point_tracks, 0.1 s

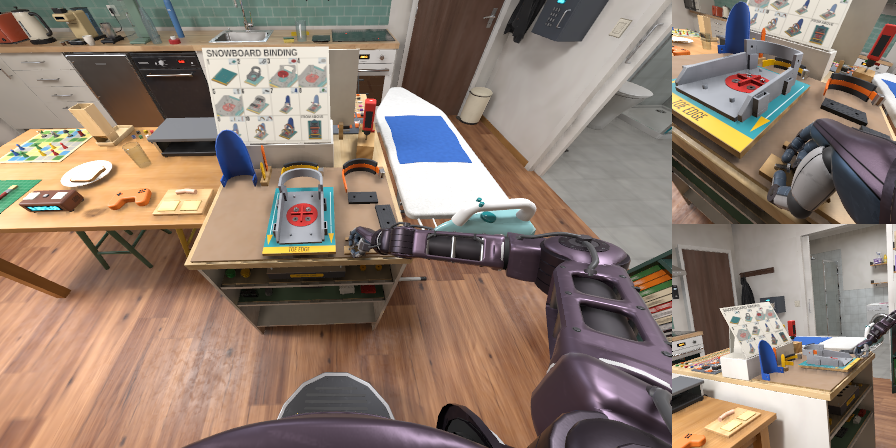R 44 75 661, -46 63 63, -17 -76 63, 5, tips 15 27 90, 15 52 92, 5 36 62, -8 34 56, -18 33 50. Base. Head 0 50. Camera 572, 0 -64 -77
0: (373.0, 223.1, 0.585)
1: (350.9, 252.0, 0.653)
2: (349.1, 245.1, 0.668)
3: (0.015, 0.027, 0.090)
4: (0.015, 0.052, 0.092)
5: (0.005, 0.036, 0.062)
6: (-0.008, 0.034, 0.056)
7: (-0.018, 0.033, 0.050)
base: (0.000, 0.000, 0.000)
head: (0.004, 0.878)

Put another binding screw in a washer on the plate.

0: (373.0, 223.3, 0.586)
1: (350.7, 251.5, 0.655)
2: (349.3, 245.9, 0.668)
3: (0.015, 0.031, 0.090)
4: (0.016, 0.047, 0.092)
